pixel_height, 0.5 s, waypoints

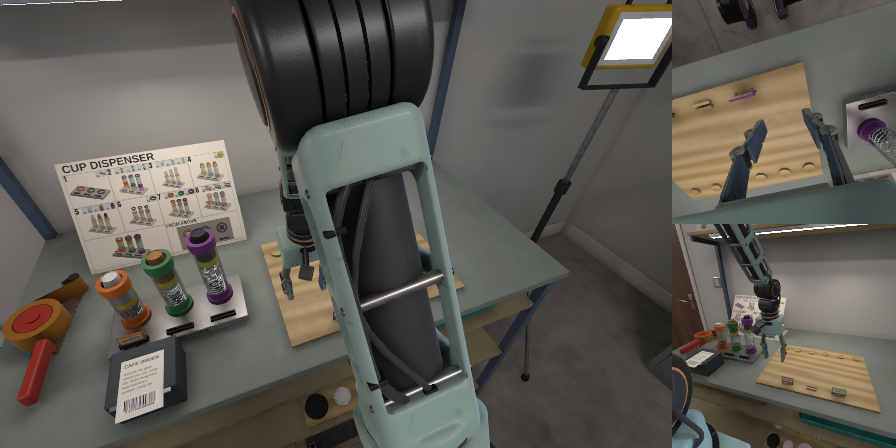R -67 582 466, -4 99 11, -93 0 -37, 64. Base. Camera 691, 0 65 76, 100 0 0

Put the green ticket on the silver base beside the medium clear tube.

R385271101504500502500 B500500500
